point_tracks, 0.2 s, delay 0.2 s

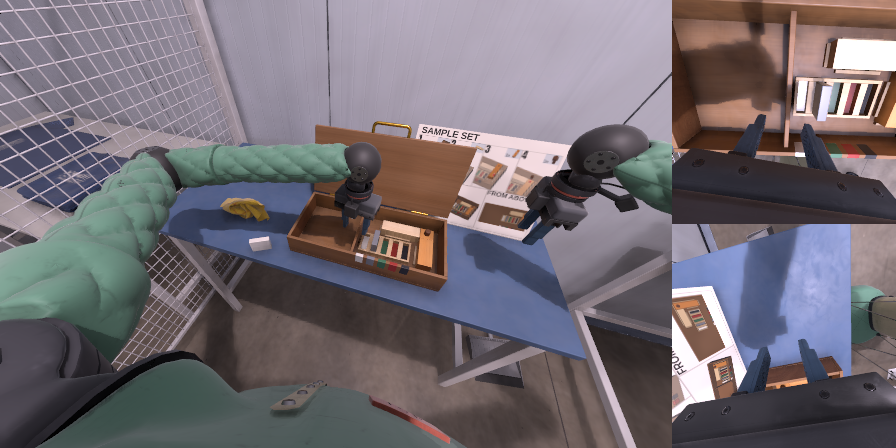R 455 19 533, 1 67 74, -31 71 -64, 40. L 55 7 644, 0 67 74, 87 36 -33, 50. Base. Head 12 48. Camera 590, 0 -67 -74
0: (564.3, 192.0, 0.444)
1: (523.5, 222.1, 0.552)
2: (529.4, 240.5, 0.514)
10: (357.1, 193.4, 0.555)
11: (365.3, 229.9, 0.633)
12: (343.4, 221.1, 0.655)
base: (0.000, 0.000, 0.000)
head: (0.202, 0.830)

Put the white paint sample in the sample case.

0: (564.4, 191.9, 0.444)
1: (523.6, 222.1, 0.552)
2: (529.5, 240.5, 0.514)
10: (316.2, 193.7, 0.555)
11: (327.1, 232.4, 0.627)
12: (311.1, 219.2, 0.661)
